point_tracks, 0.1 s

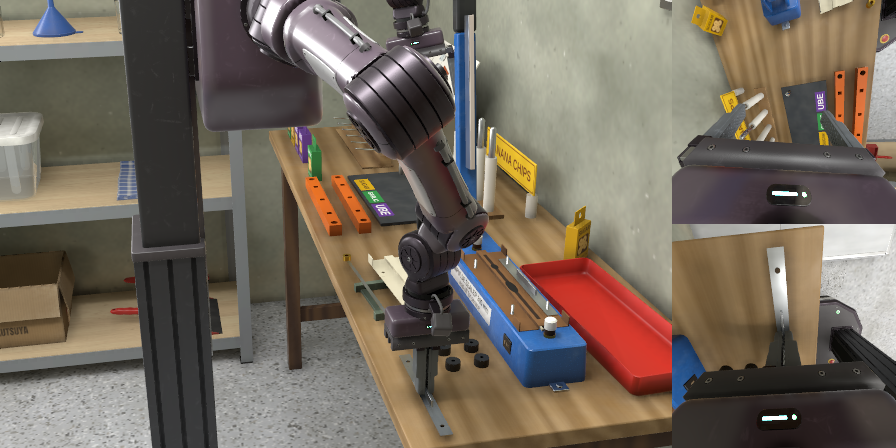R 127 229 1287, 1 92 38, -98 8 -18, 2. L 177 -259 1781, 22 93 31, -97 18 15, 110. Base. Camera 726, -1 -92 -38
0: (426.3, 308.5, 1.240)
1: (430.9, 381.6, 1.289)
2: (416.1, 383.4, 1.285)
10: (412.6, 33.4, 1.743)
11: (392.0, 99.6, 1.791)
12: (456.5, 86.6, 1.771)
base: (0.000, 0.000, 0.000)

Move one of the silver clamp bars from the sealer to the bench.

0: (425.9, 311.0, 1.242)
1: (430.0, 383.9, 1.290)
2: (416.6, 385.5, 1.286)
10: (412.4, 33.3, 1.743)
11: (391.8, 99.6, 1.791)
12: (456.3, 86.5, 1.771)
